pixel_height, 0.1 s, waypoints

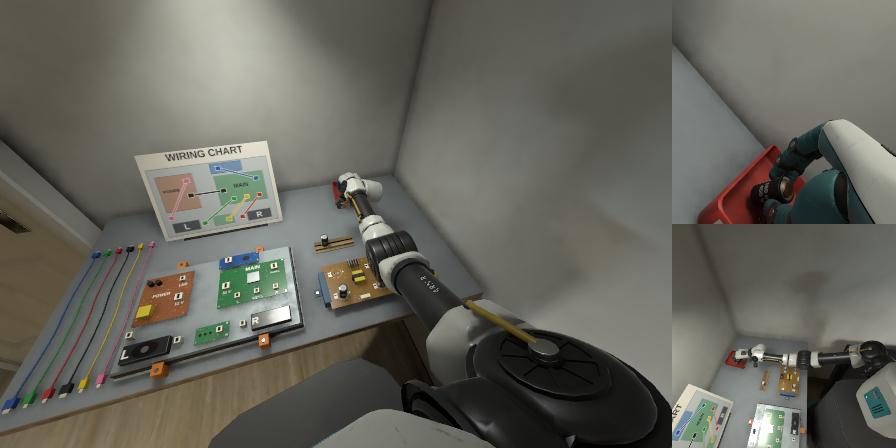R 37 588 755, -8 88 46, -47 -44 76, 17, tips 16 29 124, 24 60 125, 7 62 125, -10 43 56, -22 42 51. Base. Head -25 45. Camera 636, 0 72 69, 100 -1 0

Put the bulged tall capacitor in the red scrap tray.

R343191049500500500486t503524491i498489496m499489495r500500500l501499501 B500500500 E500500
